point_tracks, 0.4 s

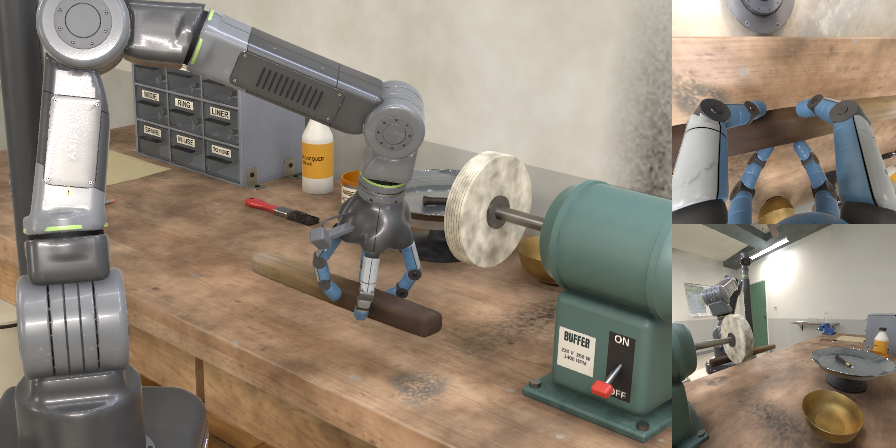R 34 88 1443, -14 84 53, 4 -53 85, 55, tips 0 -38 146, 34 -4 145, -4 33 146, -34 4 145. Camera 632, 0 -95 -32
0: (375.8, 212.8, 1.379)
1: (360.5, 308.6, 1.411)
2: (361.8, 274.8, 1.475)
3: (0.000, -0.038, 0.146)
4: (0.034, -0.004, 0.145)
5: (-0.004, 0.033, 0.146)
6: (-0.034, 0.004, 0.145)

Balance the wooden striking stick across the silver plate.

0: (375.3, 180.9, 1.413)
1: (359.9, 270.8, 1.454)
2: (365.4, 245.1, 1.504)
3: (0.000, -0.026, 0.142)
4: (0.020, 0.012, 0.139)
5: (0.011, 0.018, 0.140)
6: (-0.017, -0.012, 0.138)
